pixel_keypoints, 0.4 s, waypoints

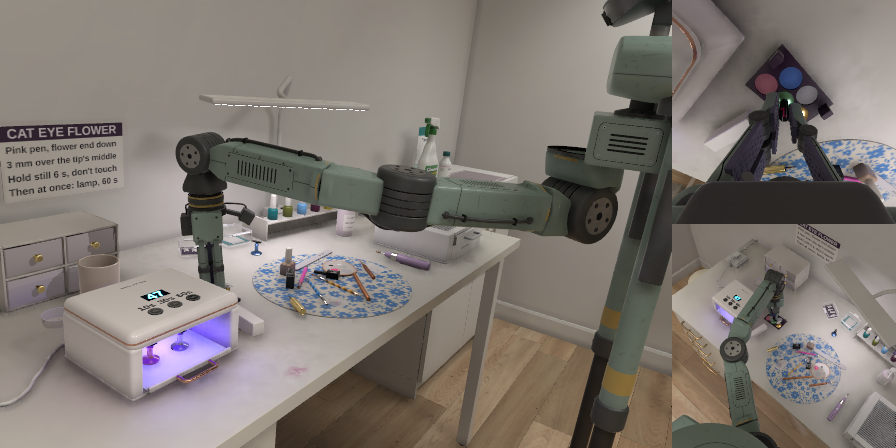R -233 110 1009, 1 96 29, -20 -29 94, 11. Base. Camera 458, 9 -96 -28

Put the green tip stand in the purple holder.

R381497503379591504379583499 B500501500
